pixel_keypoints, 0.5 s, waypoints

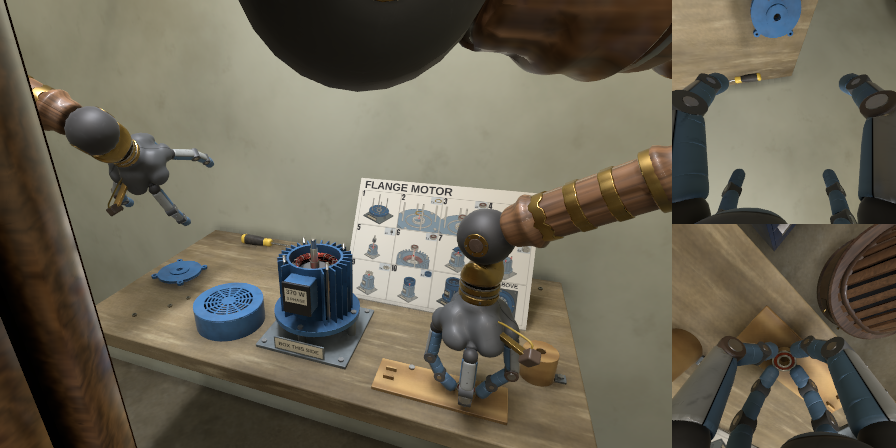R 226 278 710, 2 92 39, -93 -12 34, 30, tips 0 -25 178, 25 0 178, 1 25 178, -24 0 178. L -399 -100 977, 6 21 98, -89 45 -5, 190, tips 0 105 179, 105 0 179, 1 -104 179, -105 0 179. Base. Camera 569, -2 -92 -39

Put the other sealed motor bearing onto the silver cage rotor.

R609553487614648491593642484t500505498i493500497m500492497r508500497 L307410499294465499371408499t500500500i500500500m500500500r500500500 B500500500
